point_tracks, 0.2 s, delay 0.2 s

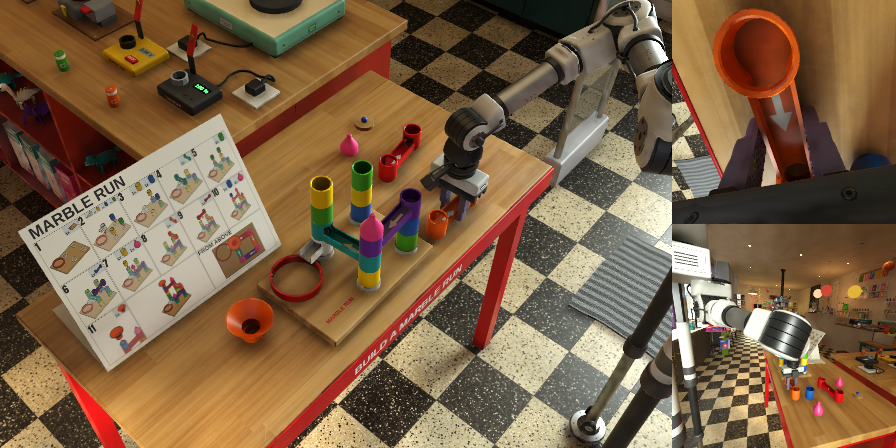R 247 -30 1530, 0 67 75, -77 -48 43, 30. Base. Camera 1145, 0 -67 -74
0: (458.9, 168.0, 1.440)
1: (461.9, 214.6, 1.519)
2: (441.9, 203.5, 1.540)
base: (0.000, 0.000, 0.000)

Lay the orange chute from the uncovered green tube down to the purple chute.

0: (459.3, 165.1, 1.434)
1: (456.1, 208.7, 1.519)
2: (448.3, 204.1, 1.528)
